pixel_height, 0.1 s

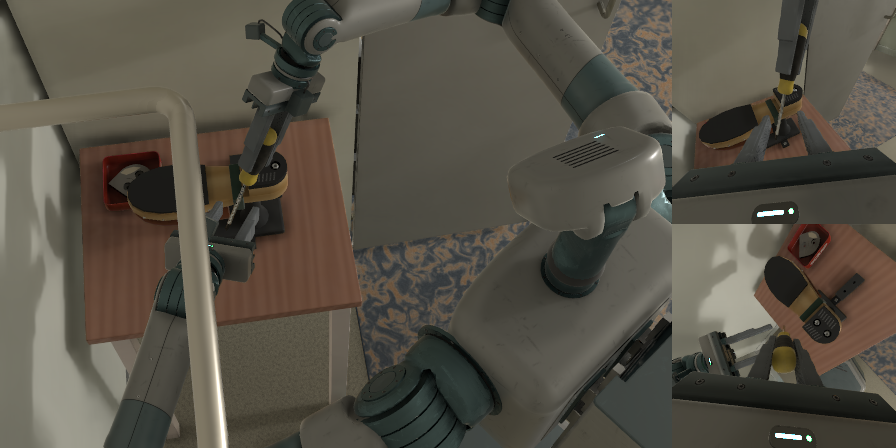R -120 1304 810, -36 86 -37, 63 52 58, 31. L -154 1365 743, 19 54 82, 98 -5 -19, 50. Base. Camera 1586, 1 88 47, 100 -1 0

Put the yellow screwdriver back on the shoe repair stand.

R264176249485489517469 L244221220507515497500 B500500500
